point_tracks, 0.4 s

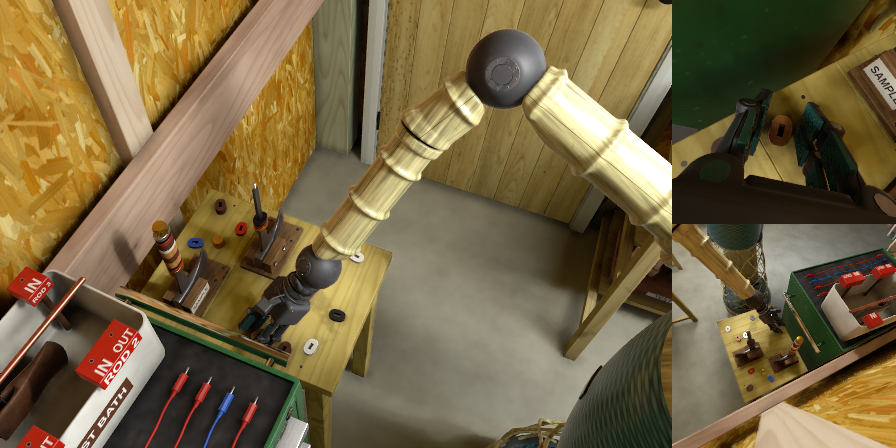R -165 226 1279, -57 64 51, -38 -76 52, 39. Camera 1215, 0 -57 -82
0: (286.3, 298.9, 1.217)
1: (259.8, 344.6, 1.264)
2: (250.9, 320.2, 1.295)

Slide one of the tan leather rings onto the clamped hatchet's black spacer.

0: (286.6, 299.2, 1.218)
1: (258.3, 340.9, 1.269)
2: (252.1, 323.9, 1.290)
